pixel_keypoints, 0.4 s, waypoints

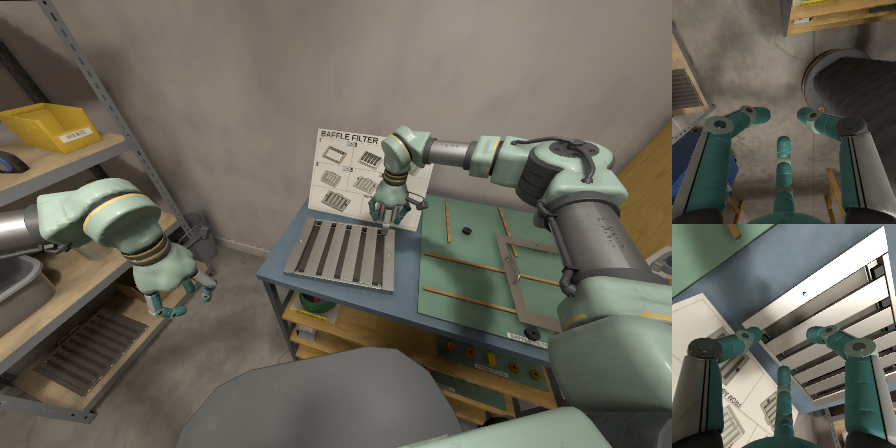R 152 -4 683, 0 73 68, -97 18 -19, 58, tips 0 -37 147, 32 19 147, -32 19 147. L -305 156 474, 0 72 69, 100 -6 7, 37, tips 0 26 147, 23 -13 146, -23 -14 147. Base. Camera 1431, 1 -73 -68

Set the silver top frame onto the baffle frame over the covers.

R558448506561494504541500506t500500500i500500500m500500500 L331554502373605502345608501t500499500i500500500m500500500 B503433409
